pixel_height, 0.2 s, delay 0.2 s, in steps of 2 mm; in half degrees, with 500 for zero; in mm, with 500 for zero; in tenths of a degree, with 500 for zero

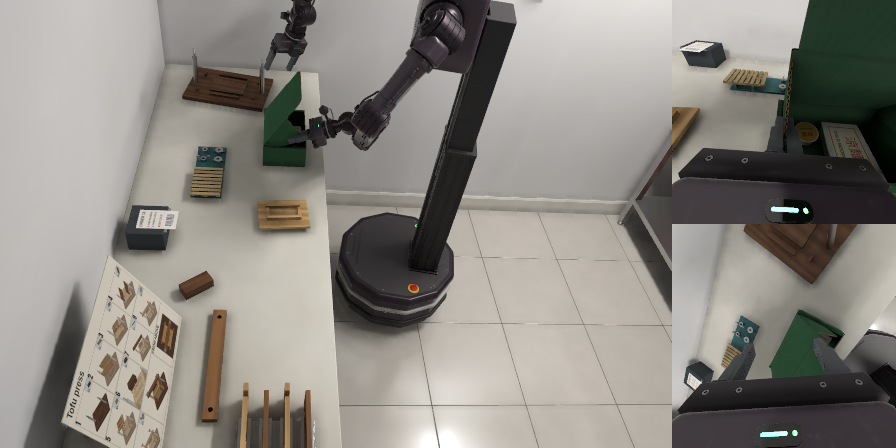R -85 1089 1781, -35 94 0, 78 29 56, 85. L -23 1265 1610, -92 38 -6, -7 0 100, 2. Base. Camera 2180, 8 72 69, 99 -10 0

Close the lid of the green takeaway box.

R275071547489530489500 L290139457500500500498 B500500500
